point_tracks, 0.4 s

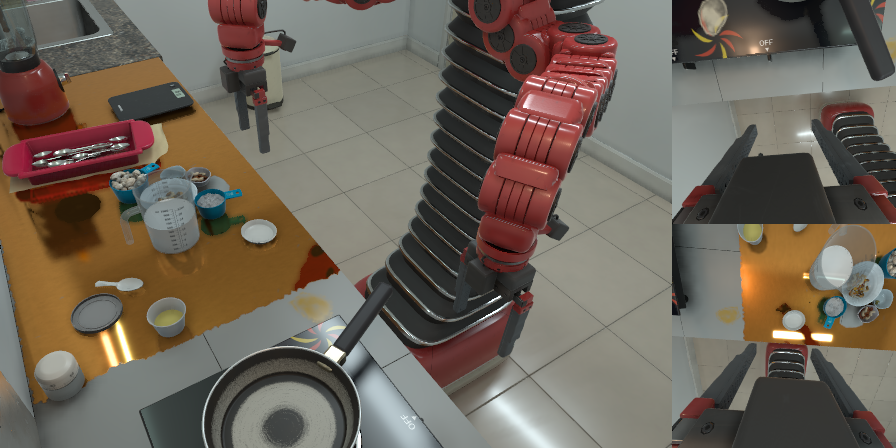R -150 -164 986, 1 75 66, -50 -57 65, 80. L 206 142 761, 0 76 65, -52 -56 64, 80. Camera 799, 0 -75 -66
0: (245.5, 71.5, 0.907)
1: (264.4, 146.2, 0.953)
2: (242.3, 121.1, 1.018)
10: (498.2, 263.7, 0.682)
11: (457.5, 300.8, 0.793)
12: (507.0, 349.2, 0.729)

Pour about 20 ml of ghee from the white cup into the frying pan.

0: (216.3, 62.8, 0.935)
1: (232.7, 136.6, 0.979)
2: (219.5, 111.5, 1.049)
10: (429.8, 254.1, 0.673)
11: (395.1, 294.6, 0.781)
12: (439.2, 343.5, 0.716)
